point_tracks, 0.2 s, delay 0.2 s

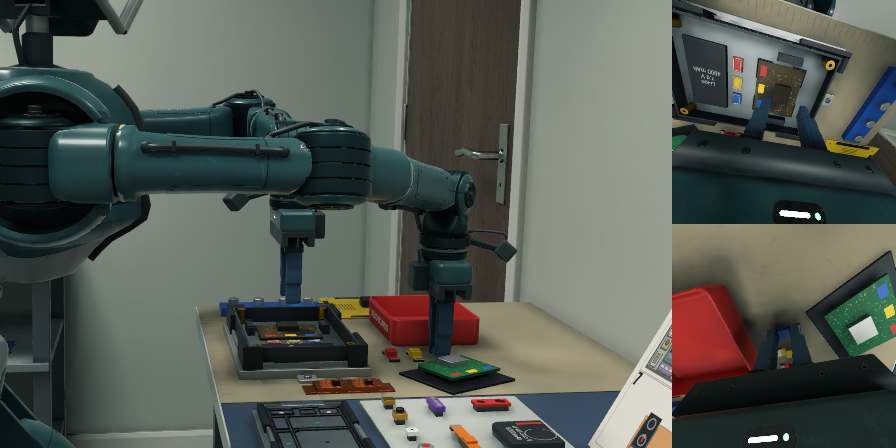R 142 164 1376, -3 99 14, 19 14 -97, 18. L -64 95 1419, -3 99 15, -20 -16 97, 38. Base. Camera 371, 3 -99 -14
0: (442.8, 256.5, 1.360)
1: (434.6, 339.3, 1.395)
2: (442.7, 346.4, 1.358)
10: (291.1, 205.9, 1.400)
11: (286.2, 285.6, 1.447)
12: (292.6, 294.7, 1.391)
base: (0.000, 0.000, 0.000)

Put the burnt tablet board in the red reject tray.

0: (443.2, 250.1, 1.359)
1: (434.1, 332.3, 1.398)
2: (444.0, 340.8, 1.352)
10: (288.9, 229.1, 1.400)
11: (284.3, 308.1, 1.446)
12: (290.3, 318.1, 1.390)
